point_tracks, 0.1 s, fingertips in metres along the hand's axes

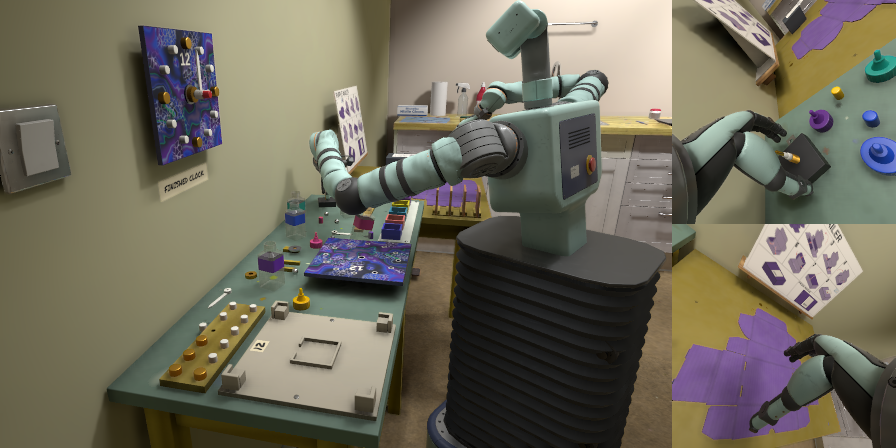R 471 -291 1659, 1 94 33, -70 -23 67, 81, tips 13 -10 103, 18 89 104, 3 90 105. L -29 -99 1471, 1 94 33, 9 33 -94, 67, tips 12 0 104, 18 -79 106, 4 -79 105. Base. Camera 430, -1 -94 -34
0: (466.4, 109.8, 1.619)
1: (476.2, 145.0, 1.625)
2: (451.6, 141.9, 1.693)
3 thumb: (0.013, -0.010, 0.103)
4 index: (0.018, 0.089, 0.104)
5 middle: (0.003, 0.090, 0.105)
10: (325.5, 156.0, 1.431)
11: (327.0, 196.4, 1.430)
12: (325.1, 189.2, 1.512)
13 thumb: (0.012, 0.000, 0.104)
14 index: (0.018, -0.079, 0.106)
15 middle: (0.004, -0.079, 0.105)
base: (0.000, 0.000, 0.000)

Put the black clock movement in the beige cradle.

0: (465.8, 109.7, 1.619)
1: (475.6, 144.8, 1.625)
2: (451.1, 141.8, 1.693)
10: (324.9, 161.0, 1.435)
11: (326.5, 201.3, 1.434)
12: (324.8, 193.8, 1.516)
13 thumb: (0.012, 0.001, 0.104)
14 index: (0.018, -0.080, 0.105)
